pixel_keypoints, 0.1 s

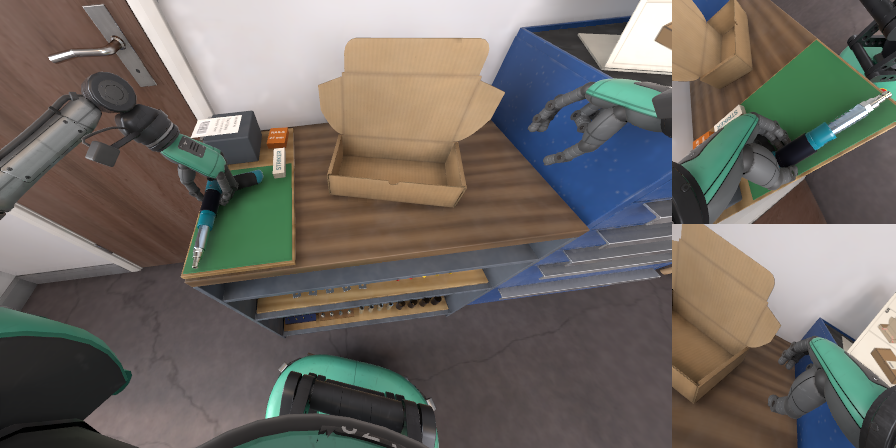R 358 -140 379, -10 28 96, -3 -96 28, 50, tips 15 15 124, 24 79 126, 7 80 125, -10 40 66, -22 39 59. L -273 -60 497, -23 58 78, -97 -4 -26, 29, tips 15 -23 125, 24 -68 125, 6 -67 126, -10 -40 66, -21 -40 59. Base. Head 12 42. Camera 1179, -5 -56 -83

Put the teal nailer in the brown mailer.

R809280501715404498702348502t500500500i500501500m500500500r500500500l500500500 L364392502368458506384459497t504463486i498516495m500514493r500500497l500500497 B500500500
